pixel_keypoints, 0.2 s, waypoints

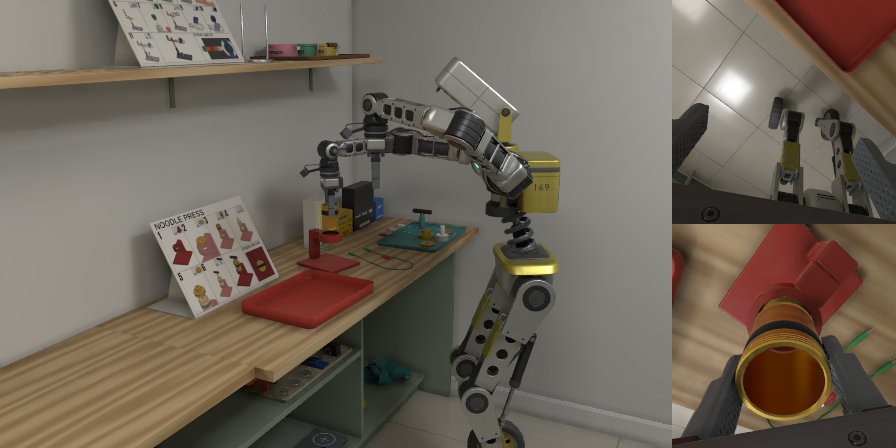R -21 -46 2417, 2 97 25, -16 -24 96, 57. L 110 -123 1965, 1 97 25, 4 -25 97, 110. Base. Camera 757, -1 -97 -25

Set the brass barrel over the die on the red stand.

R492427500495482503491476498 L538369500 B500500500
